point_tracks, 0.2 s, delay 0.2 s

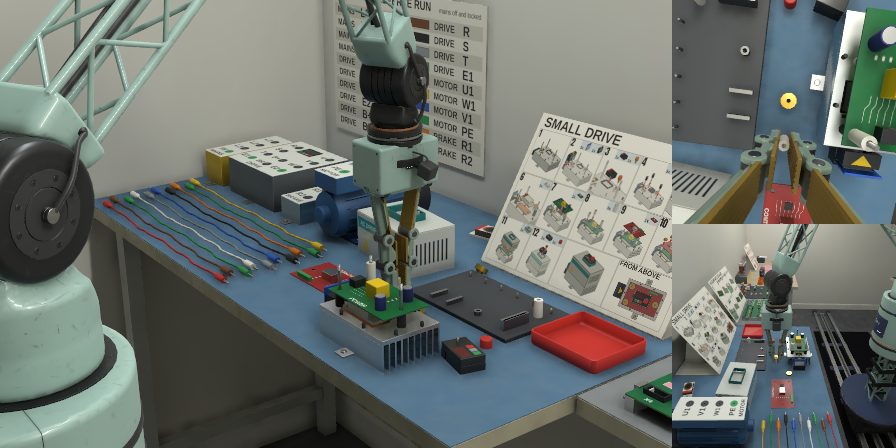R 102 86 1736, 3 94 35, -83 22 -52, 13. Base. Camera 734, -3 -94 -34
0: (394.6, 207.2, 1.694)
1: (403.1, 271.6, 1.744)
2: (387.5, 276.4, 1.727)
base: (0.000, 0.000, 0.000)

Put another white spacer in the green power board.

0: (384.3, 157.4, 1.646)
1: (392.1, 225.5, 1.695)
2: (378.1, 229.3, 1.680)
